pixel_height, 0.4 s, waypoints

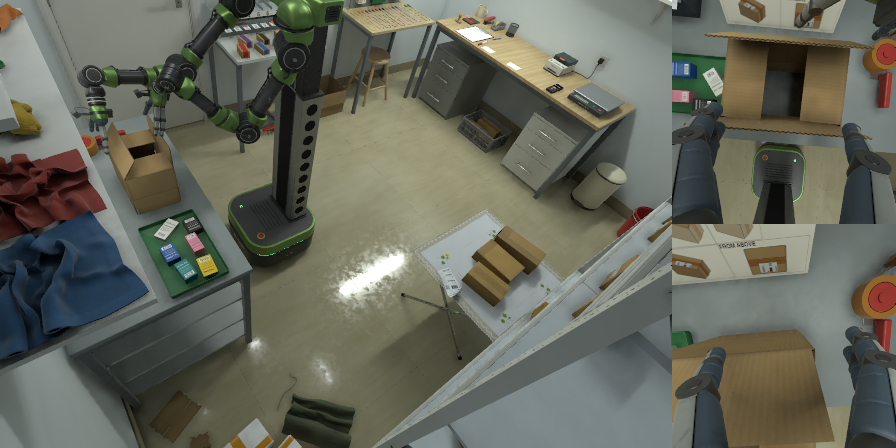R -771 1086 1183, -19 97 -14, -59 0 80, 126, tips 0 -75 146, 12 74 146, -12 74 147. L -568 997 1220, -30 92 -25, -59 3 81, 126, tips 0 75 146, 12 -74 147, -12 -74 147. Base. Camera 1333, 13 77 62, 99 -16 0

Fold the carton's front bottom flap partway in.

R101147209502500498499t500500500i500501500m500500500 L163122321476502528500t500500500i500500501m500500501 B500500500
